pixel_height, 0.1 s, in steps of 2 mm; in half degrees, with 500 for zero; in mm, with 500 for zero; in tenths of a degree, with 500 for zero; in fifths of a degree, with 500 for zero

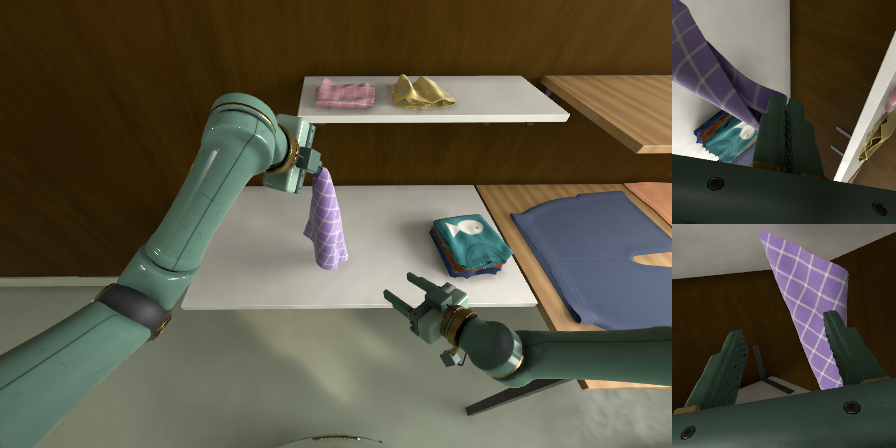R 140 517 284, -55 37 75, -80 0 -60, 60. L -42 305 425, 33 67 66, 24 -74 63, 2. Base. Head 0 48. Camera 1444, 0 74 67, 100 0 0

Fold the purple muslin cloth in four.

L313165569500500500502 B500500500
